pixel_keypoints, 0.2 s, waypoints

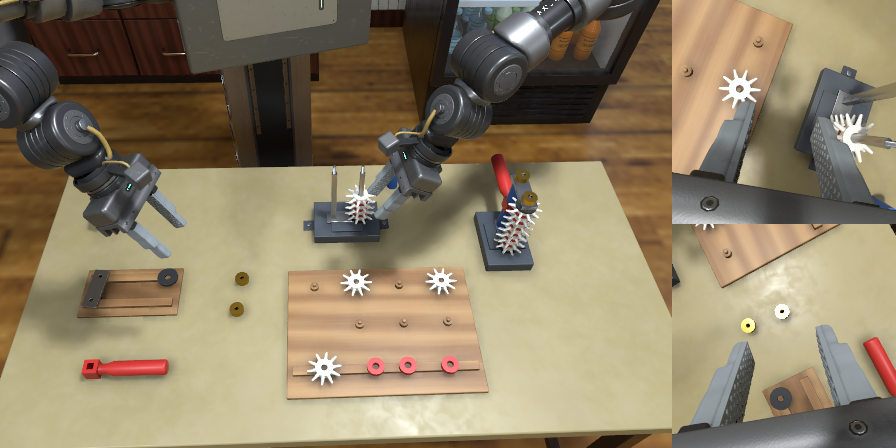R -250 17 827, 47 61 63, -22 78 -59, 47. L 73 -39 936, -51 59 63, -19 -79 58, 43. Base. Camera 1672, 2 -60 -80

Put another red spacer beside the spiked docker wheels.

R275437500 L592440484545490482557533482 B500500500
